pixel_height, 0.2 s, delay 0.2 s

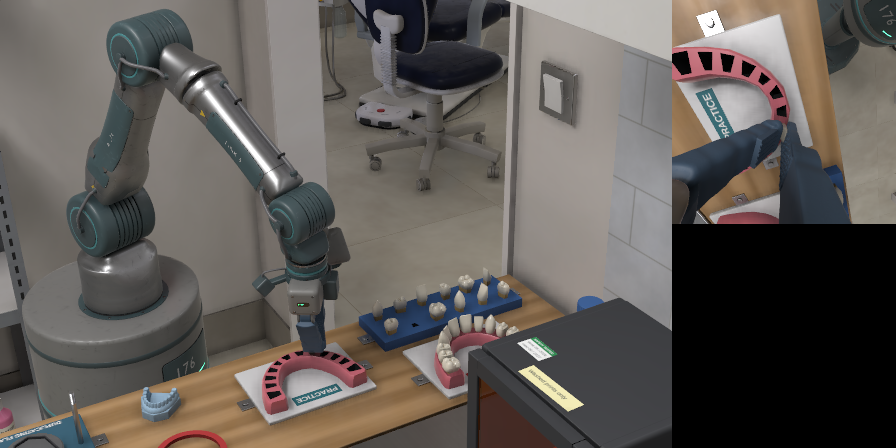R -75 922 1379, 3 99 10, 12 -10 99, 4. Camera 958, -2 46 89, 100 4 0

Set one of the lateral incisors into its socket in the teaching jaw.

R314343035500500500518
